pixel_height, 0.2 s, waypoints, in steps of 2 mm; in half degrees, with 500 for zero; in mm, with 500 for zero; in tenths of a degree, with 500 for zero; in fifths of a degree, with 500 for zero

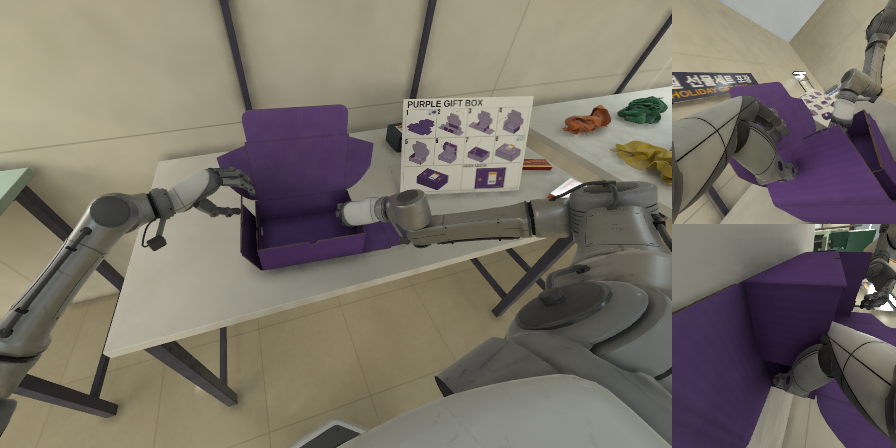R 39 558 582, -18 60 78, -97 1 -23, 0, tips 17 39 134, 29 53 135, 6 53 134, -12 52 132. L -225 418 480, 54 72 43, -57 69 -44, 46, tips 14 -21 134, 24 -83 135, 6 -83 135, -11 -84 131. Base. Head -27 46. Camera 1386, 0 72 69, 100 0 0

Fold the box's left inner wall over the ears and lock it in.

R347215409504499502501t504532486i493487493m500494497r500495498 L215201488500500500501t500501499i500500500m501501500r500500500 B500500500 E501500
